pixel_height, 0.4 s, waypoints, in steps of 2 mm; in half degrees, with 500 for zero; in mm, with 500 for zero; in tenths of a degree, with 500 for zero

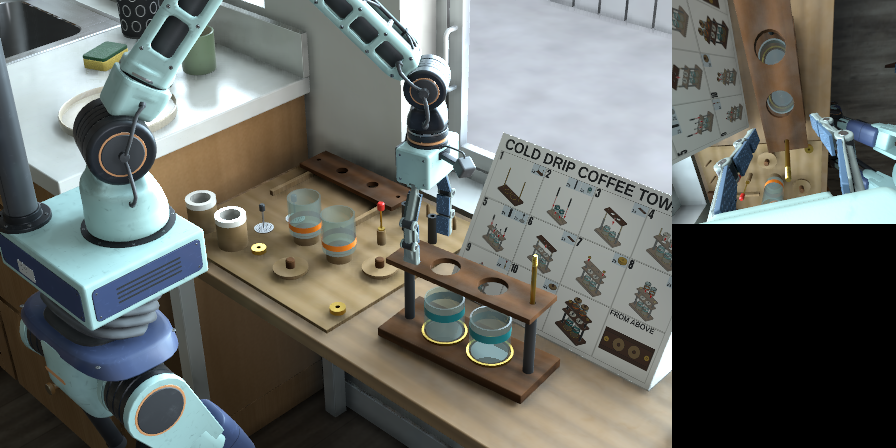R 109 945 1471, 1 100 1, -58 1 -82, 89. Base. Camera 1881, -2 53 85, 100 4 0

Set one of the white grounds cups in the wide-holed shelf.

R366219463500474501500 B500500500
